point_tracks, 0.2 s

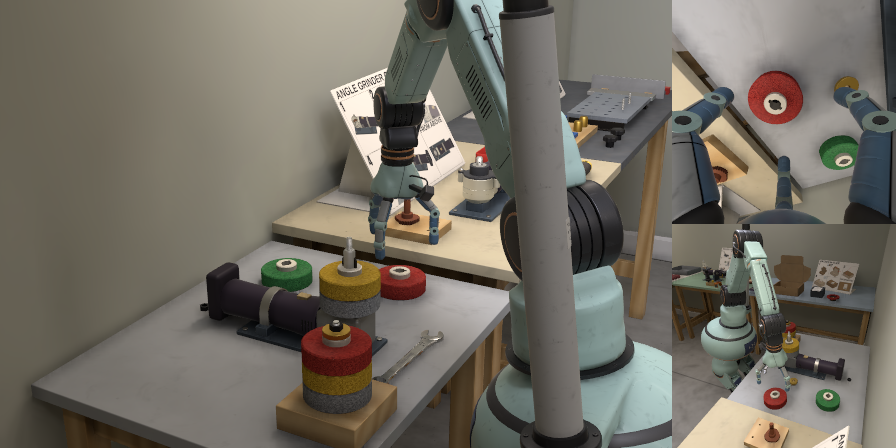R 112 27 1683, 1 93 36, -100 2 -4, 122, tips 0 -69 146, 60 34 147, -60 35 147. Base. Camera 747, -2 -93 -36
0: (396.1, 176.2, 1.640)
1: (433.2, 236.9, 1.686)
2: (357.1, 238.8, 1.681)
3: (0.000, -0.069, 0.146)
4: (0.060, 0.034, 0.147)
5: (-0.060, 0.035, 0.147)
base: (0.000, 0.000, 0.000)

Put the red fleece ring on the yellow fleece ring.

0: (398.4, 192.1, 1.665)
1: (434.4, 250.3, 1.716)
2: (359.9, 253.9, 1.702)
4: (0.060, 0.035, 0.147)
